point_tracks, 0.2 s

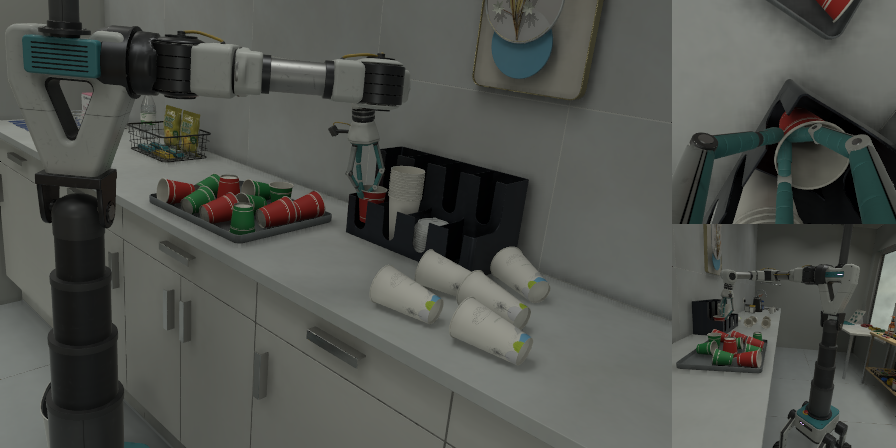R 74 -82 1760, 2 92 40, 71 -29 64, 0, tips 0 -7 200, 5 4 200, -4 3 200. Base. Camera 1486, 8 -95 -31
0: (362.5, 149.9, 1.713)
1: (360.0, 193.6, 1.754)
2: (365.1, 191.7, 1.767)
3: (0.000, -0.007, 0.200)
4: (0.005, 0.004, 0.200)
5: (-0.004, 0.003, 0.200)
base: (0.000, 0.000, 0.000)

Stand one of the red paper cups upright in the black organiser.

0: (361.4, 161.0, 1.721)
1: (358.8, 204.1, 1.763)
2: (363.9, 202.1, 1.776)
3: (0.000, 0.000, 0.198)
4: (-0.001, -0.001, 0.197)
5: (0.004, -0.002, 0.197)
